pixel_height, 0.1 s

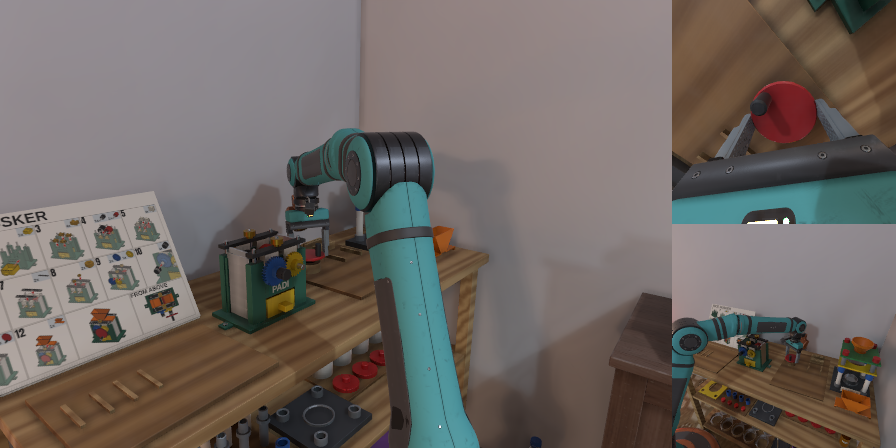R -72 405 1208, 5 99 -12, -93 0 -38, 84. Base. Camera 464, 0 26 97, 100 0 0

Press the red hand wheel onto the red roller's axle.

R309243089508502499490 B500500500
